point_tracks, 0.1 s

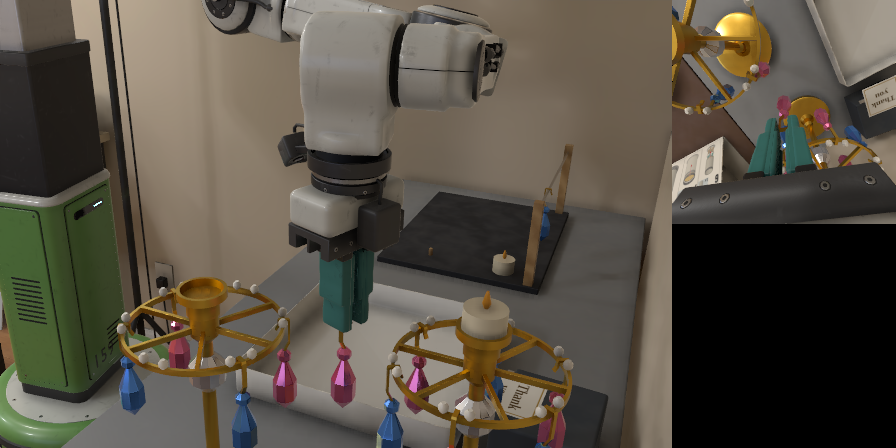R 9 79 618, -2 92 39, 70 -27 66, 11. Base. Camera 1367, 1 -92 -39
0: (347.8, 185.6, 0.570)
1: (332.8, 315.6, 0.607)
2: (356.4, 303.4, 0.628)
base: (0.000, 0.000, 0.000)

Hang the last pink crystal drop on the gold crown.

0: (312.1, 206.3, 0.524)
1: (301.4, 346.0, 0.561)
2: (323.1, 332.4, 0.580)
